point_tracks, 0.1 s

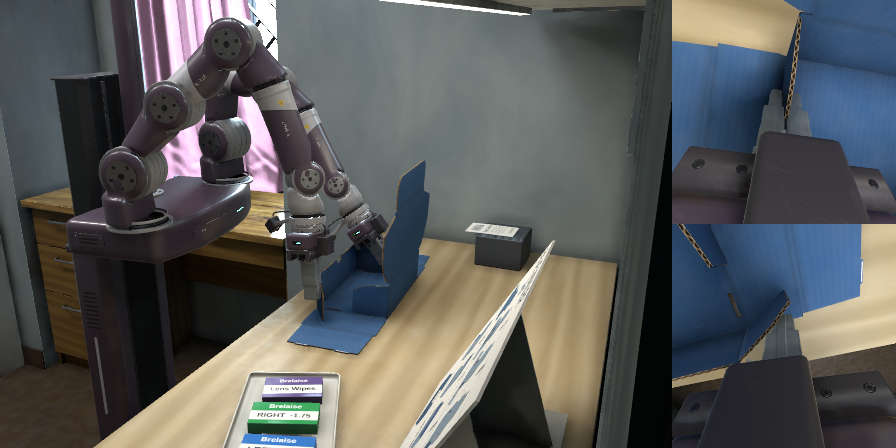R -46 134 1186, 6 99 15, -41 16 -90, 0. L 127 96 1407, 57 82 1, -39 28 -88, 6. Base. Camera 535, -2 -95 -30
0: (307.3, 230.9, 1.168)
1: (313.5, 290.6, 1.195)
2: (308.8, 293.3, 1.177)
10: (360.6, 221.7, 1.406)
11: (388.5, 266.6, 1.395)
12: (392.1, 262.7, 1.418)
base: (0.000, 0.000, 0.000)

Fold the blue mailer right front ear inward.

0: (322.3, 228.9, 1.178)
1: (329.2, 287.4, 1.208)
2: (324.8, 290.3, 1.190)
10: (360.7, 222.9, 1.407)
11: (388.8, 267.4, 1.399)
12: (391.5, 264.4, 1.416)
